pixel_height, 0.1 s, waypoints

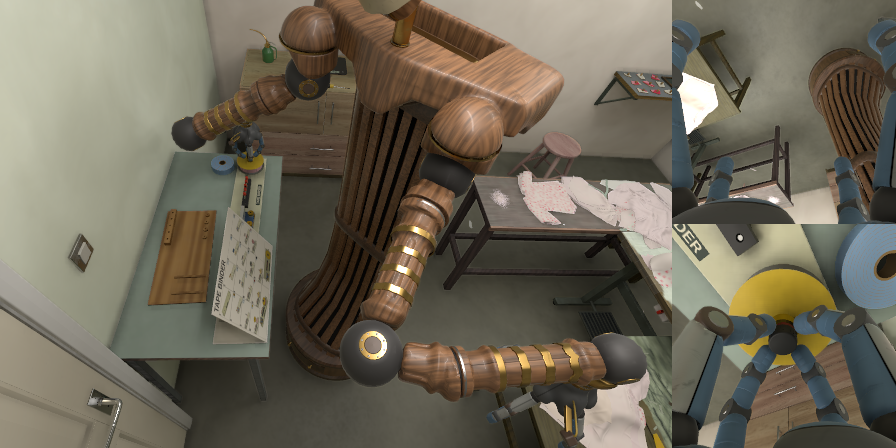R -299 1235 1332, 0 100 0, -29 0 96, 31, tips 0 -25 179, 27 0 180, 0 26 179, -26 0 179. L 534 864 192, 0 100 0, -91 0 -42, 195, tips 0 110 179, 110 0 179, 0 -110 179, -110 0 179. Base. Camera 1339, 8 79 60, 100 -10 0

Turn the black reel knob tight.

R249153103500487500492t500505500i493500500m500495500r506500500 L529395474500501500500 B500500500
